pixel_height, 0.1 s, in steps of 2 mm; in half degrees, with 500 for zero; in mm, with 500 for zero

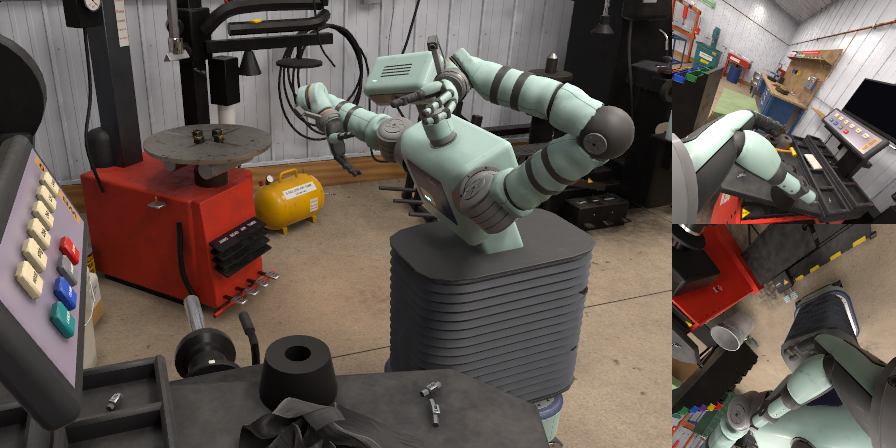R 47 454 1429, 56 -1 -83, 12 99 7, 81, tips 13 -10 103, 18 89 104, 3 90 105. L 131 251 1044, -86 26 -43, -44 2 90, 81, tips 13 10 103, 18 -89 104, 3 -89 105. Camera 1403, 0 41 91, 100 -1 0

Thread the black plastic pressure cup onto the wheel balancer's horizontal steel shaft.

R355150480499504468500t500500500i500500500m500500500 L411108576500500500500
